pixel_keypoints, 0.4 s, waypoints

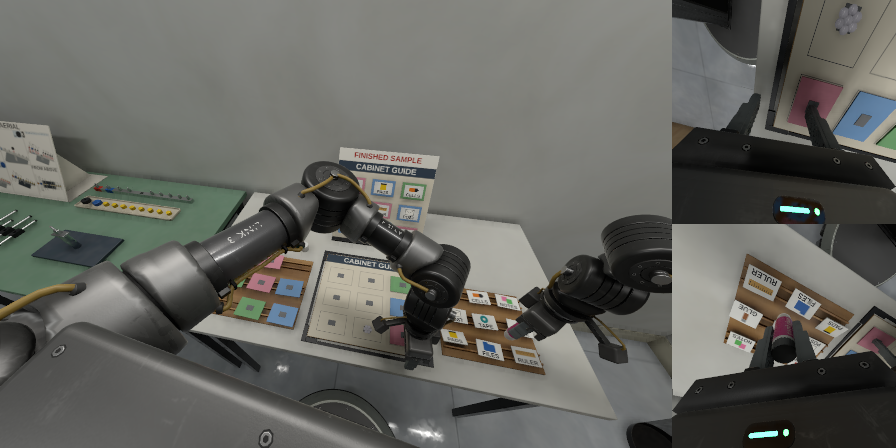R 417 237 510, 0 68 73, -87 35 -34, 25. L 178 306 555, 2 77 64, 18 -63 75, 63. Base. Head 16 47. Camera 638, 0 -68 -73

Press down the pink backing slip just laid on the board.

R720623499684651492679658509 L580651512569659515571717506 B500500500
